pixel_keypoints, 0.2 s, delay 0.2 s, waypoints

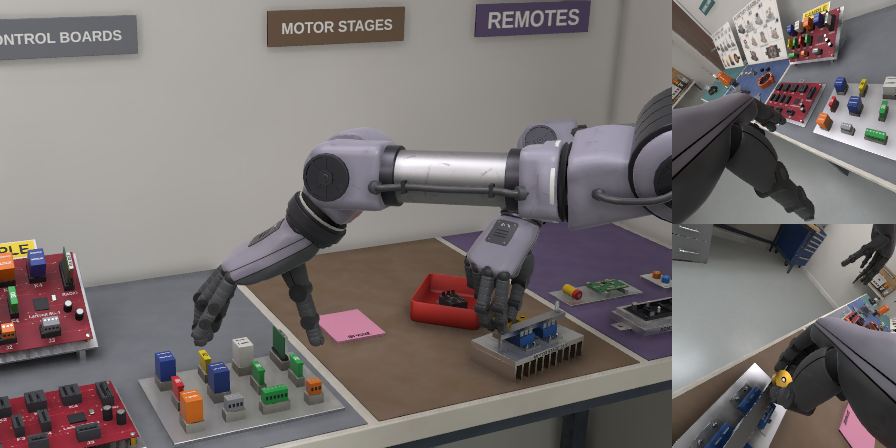R 231 131 1341, -1 95 32, -63 24 -73, 18, tips 14 30 124, 22 61 125, 5 63 125, -12 43 55, -28 40 51. L -80 116 1061, -2 95 32, 99 7 -16, 96, tips 15 12 123, 26 -105 124, 5 -106 125, -16 -106 122, -40 -102 103. Base. Camera 1483, 2 -95 -32

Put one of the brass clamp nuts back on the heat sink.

R670519500673643489655643510t502517495i499492497m500491497r500500500l500500500 L424501500477664500374651500 B499500500
